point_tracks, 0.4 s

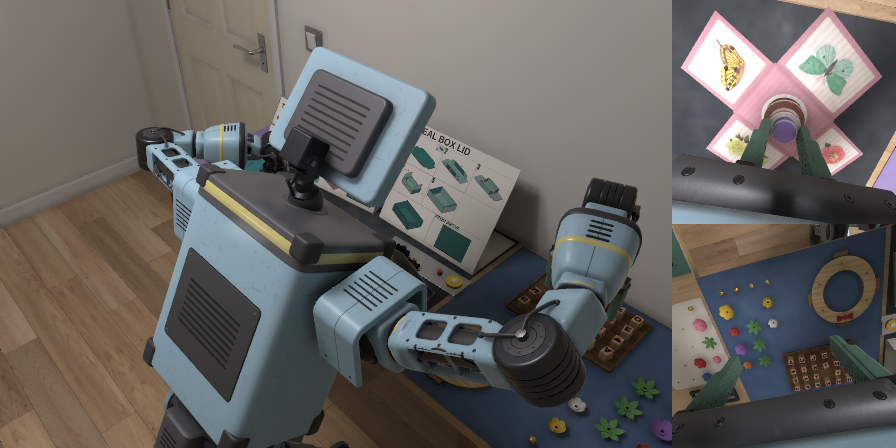R 439 130 1092, 3 78 62, -66 -45 60, 110. L -166 -46 1788, 3 79 62, -60 -48 64, 33. Base. Camera 1917, -3 -79 -62
0: (594.6, 244.3, 1.018)
1: (612.7, 314.6, 1.053)
2: (547.4, 277.0, 1.131)
10: (275.0, 173.1, 1.714)
11: (273.9, 203.1, 1.805)
12: (283.7, 211.4, 1.771)
base: (0.000, 0.000, 0.000)

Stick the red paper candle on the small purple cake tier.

10: (274.8, 169.8, 1.706)
11: (272.8, 199.4, 1.800)
12: (284.3, 209.1, 1.760)
